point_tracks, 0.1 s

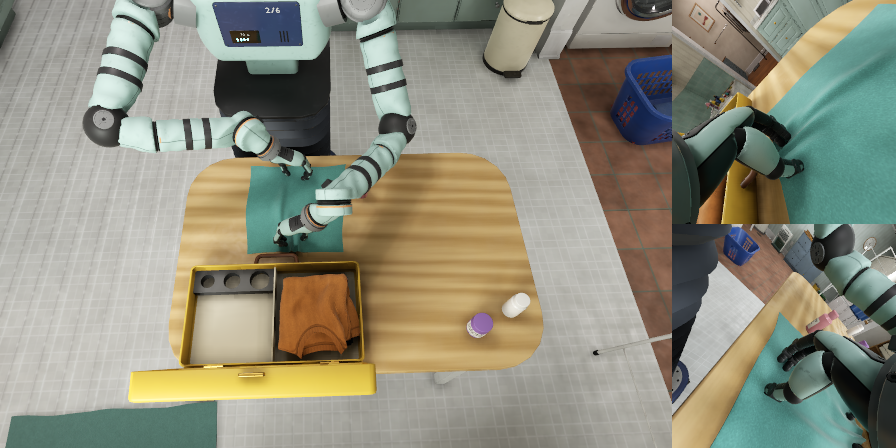R -107 -135 1157, 2 46 89, 99 10 -8, 31, tips 12 18 104, 18 64 106, 4 60 105. L -105 36 1069, -2 46 89, 99 -14 9, 31, tips 12 -18 105, 18 -62 105, 3 -61 106. Base. Camera 981, 1 -46 -89
0: (289.9, 144.7, 1.050)
1: (285.6, 171.7, 1.159)
2: (304.5, 173.5, 1.155)
3: (0.012, 0.018, 0.104)
4: (0.018, 0.064, 0.106)
5: (0.004, 0.060, 0.105)
10: (288.9, 214.5, 0.962)
11: (303.0, 236.2, 1.071)
12: (282.3, 239.3, 1.066)
13: (0.012, -0.018, 0.105)
14: (0.018, -0.062, 0.105)
15: (0.003, -0.061, 0.106)
base: (0.000, 0.000, 0.000)

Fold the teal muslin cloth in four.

0: (289.7, 145.1, 1.051)
1: (284.7, 172.0, 1.160)
2: (305.2, 174.0, 1.155)
3: (0.013, 0.012, 0.105)
4: (0.017, 0.060, 0.106)
10: (289.0, 214.9, 0.963)
11: (303.3, 236.4, 1.072)
12: (282.1, 239.5, 1.067)
13: (0.012, -0.016, 0.105)
14: (0.018, -0.060, 0.105)
15: (0.003, -0.061, 0.107)
